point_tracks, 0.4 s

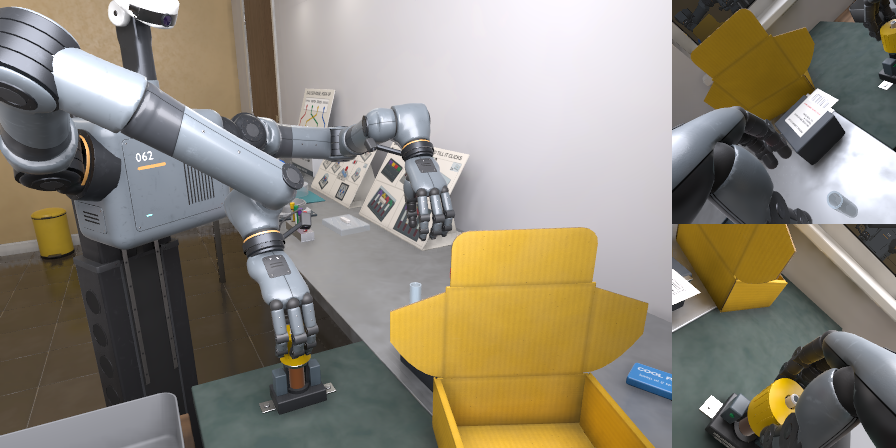R -64 176 729, 3 95 30, 45 25 -86, 39, tips 17 19 124, 26 75 125, 6 75 125, -14 68 121. L 167 5 935, 3 95 31, -23 -29 93, 56, tips 17 -11 124, 27 -83 125, 6 -83 124, -16 -83 121. Base. Camera 496, -4 -95 -30
0: (288.5, 265.0, 0.693)
1: (286.3, 328.6, 0.754)
2: (300.7, 346.2, 0.703)
3: (0.017, 0.019, 0.124)
4: (0.026, 0.075, 0.125)
5: (0.006, 0.075, 0.125)
6: (-0.014, 0.068, 0.121)
10: (421.0, 165.7, 0.897)
11: (412.0, 220.0, 0.970)
12: (427.3, 231.5, 0.900)
13: (0.017, -0.011, 0.124)
14: (0.027, -0.083, 0.125)
15: (0.006, -0.083, 0.124)
16: (-0.016, -0.083, 0.121)
base: (0.000, 0.000, 0.000)

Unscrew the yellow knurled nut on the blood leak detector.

0: (287.5, 265.4, 0.692)
1: (278.9, 335.4, 0.735)
2: (306.3, 339.3, 0.721)
3: (0.017, 0.018, 0.124)
4: (0.026, 0.074, 0.125)
5: (0.006, 0.074, 0.125)
6: (-0.015, 0.068, 0.121)
10: (420.7, 165.6, 0.897)
11: (411.7, 220.0, 0.969)
12: (427.1, 231.5, 0.899)
13: (0.017, -0.010, 0.124)
15: (0.006, -0.083, 0.125)
